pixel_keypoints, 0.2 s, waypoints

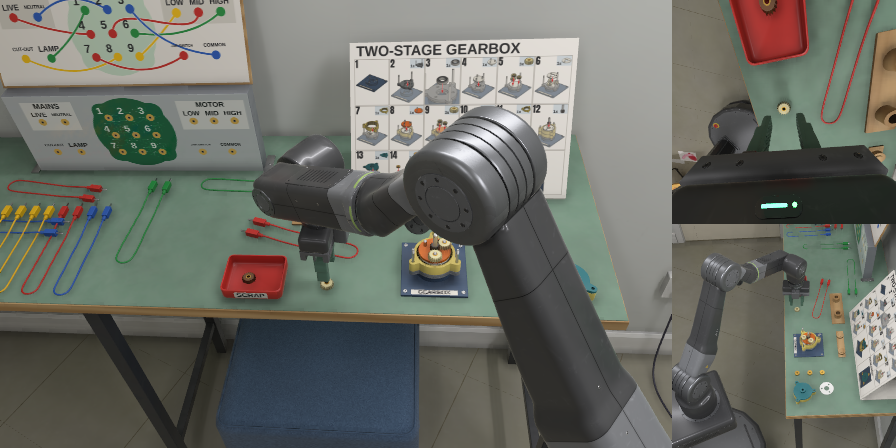R -17 71 1057, 8 69 71, 19 -71 67, 35. Base. Camera 861, -8 -70 -71

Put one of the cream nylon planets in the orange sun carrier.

R482487500485578500492542500 B500500500
